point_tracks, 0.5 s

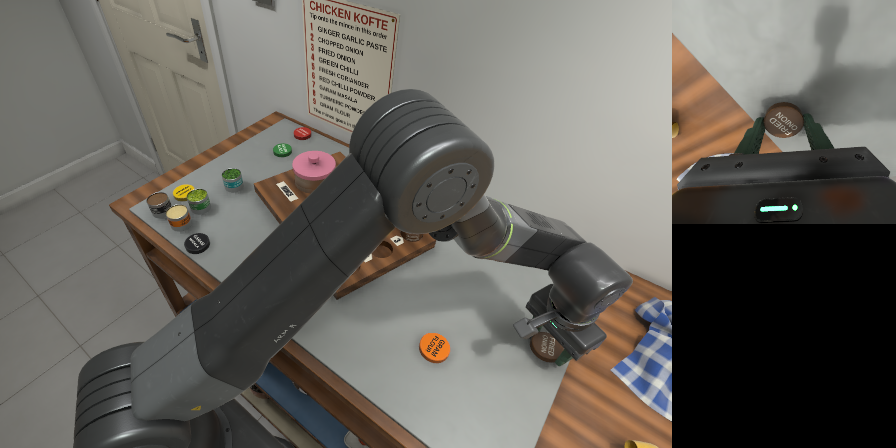R 390 221 720, 15 64 76, -43 -65 63, 55. Base. Camera 701, 0 -70 -71
0: (567.2, 312.7, 0.630)
1: (563.8, 360.8, 0.697)
2: (532.3, 326.6, 0.744)
base: (0.000, 0.000, 0.000)

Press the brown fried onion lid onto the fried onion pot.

0: (575.3, 302.4, 0.609)
1: (568.3, 350.0, 0.680)
2: (540.6, 320.8, 0.719)
